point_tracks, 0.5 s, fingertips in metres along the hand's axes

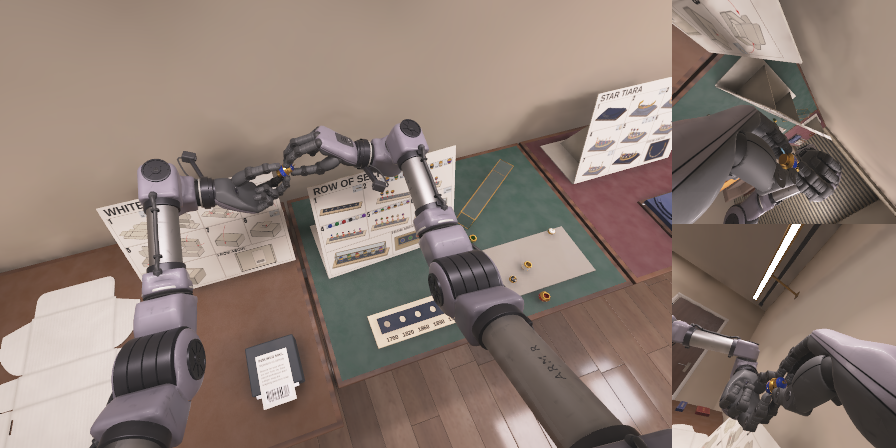R -91 -121 647, -89 39 24, -43 -54 -72, 11, tips 15 35 124, 22 62 125, 5 60 125, -12 43 56, -28 41 51. L -121 -110 652, 89 -41 -21, -37 -35 -86, 21, tips 15 -29 124, 22 -65 126, 5 -65 126, -11 -40 66, -27 -38 59. Base. Head -17 60. Camera 877, 0 -50 -87
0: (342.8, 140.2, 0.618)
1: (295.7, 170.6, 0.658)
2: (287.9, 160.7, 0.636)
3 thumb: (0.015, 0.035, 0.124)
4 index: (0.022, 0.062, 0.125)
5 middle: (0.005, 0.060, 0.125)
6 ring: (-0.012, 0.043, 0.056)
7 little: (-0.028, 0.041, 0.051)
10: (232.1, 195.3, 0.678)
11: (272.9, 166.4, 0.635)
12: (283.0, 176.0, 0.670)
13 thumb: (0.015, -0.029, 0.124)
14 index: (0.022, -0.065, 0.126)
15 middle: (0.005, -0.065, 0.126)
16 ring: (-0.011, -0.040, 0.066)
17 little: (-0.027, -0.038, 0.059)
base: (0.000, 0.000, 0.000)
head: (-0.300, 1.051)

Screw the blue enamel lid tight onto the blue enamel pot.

0: (342.8, 140.0, 0.617)
1: (294.3, 168.7, 0.654)
2: (289.2, 162.1, 0.640)
3 thumb: (0.018, 0.053, 0.117)
4 index: (0.021, 0.051, 0.121)
5 middle: (0.005, 0.053, 0.122)
10: (232.8, 194.9, 0.678)
11: (276.0, 168.4, 0.642)
12: (281.7, 173.6, 0.663)
13 thumb: (0.016, -0.039, 0.121)
14 index: (0.022, -0.059, 0.124)
15 middle: (0.005, -0.060, 0.123)
16 ring: (-0.011, -0.040, 0.061)
17 little: (-0.027, -0.038, 0.056)
